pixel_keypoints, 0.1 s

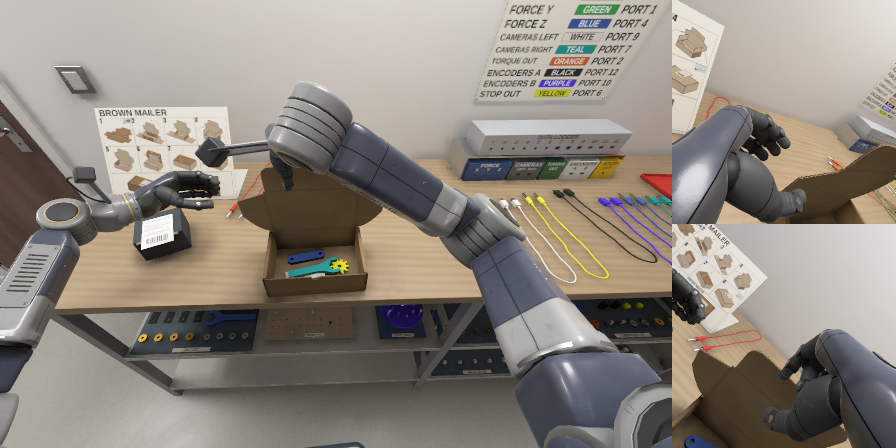R -95 -94 490, -10 45 89, -30 -86 41, 21, tips 15 22 125, 15 72 126, 6 43 74, -9 40 66, -21 39 60. L -280 -67 592, 94 15 30, 7 77 -63, 47, tips 15 -16 124, 21 -78 125, 4 -78 126, -13 -79 122, -27 -81 109. Base. Head -5 44. Camera 1473, 0 -72 -70

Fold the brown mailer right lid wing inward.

R443346499451438498445408502t500500500i501500500m500500500r500500500l500500500 L321442533376472515384438524t500500500i500500500r500500500l499500500 B500500500 E499500
